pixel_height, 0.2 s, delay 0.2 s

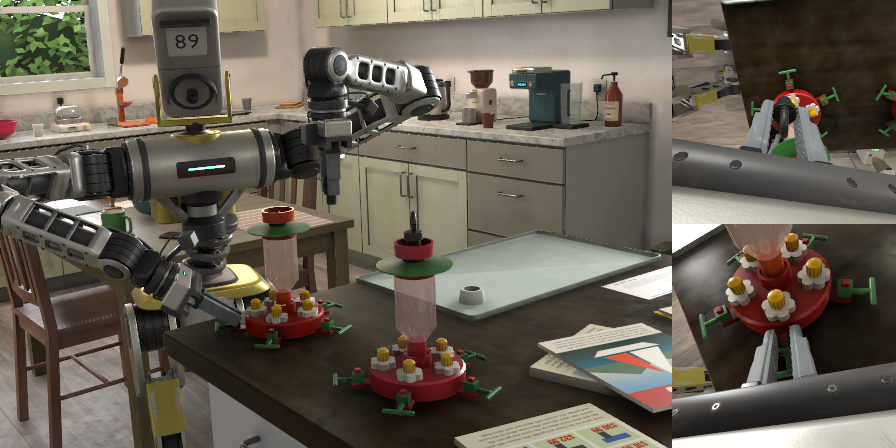R -195 454 1336, 81 57 12, 14 0 -99, 15. L -22 258 1434, -1 100 1, 32 1 -95, 24. Base. Camera 486, -1 22 98, 100 5 0

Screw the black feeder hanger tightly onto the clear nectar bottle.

R232315032500500500486 L290177257500490500489
